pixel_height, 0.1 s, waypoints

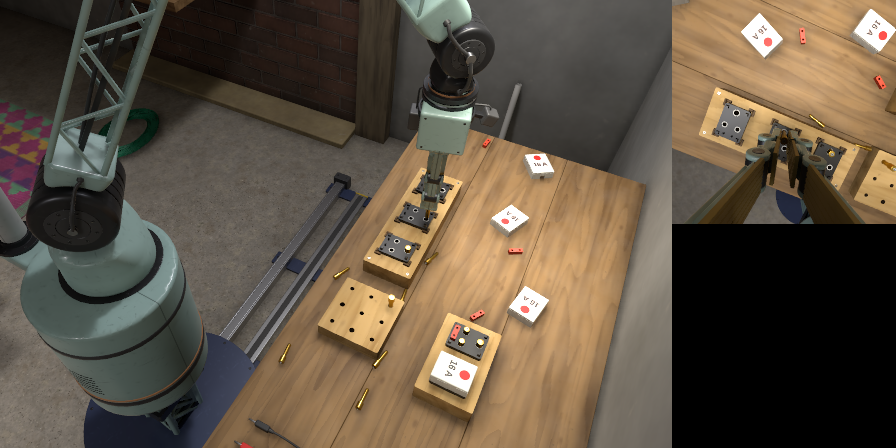R 187 776 750, 0 100 0, -23 0 -97, 10. Base. Camera 886, 0 75 66, 100 0 0

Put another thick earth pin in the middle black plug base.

R429198104500500500490
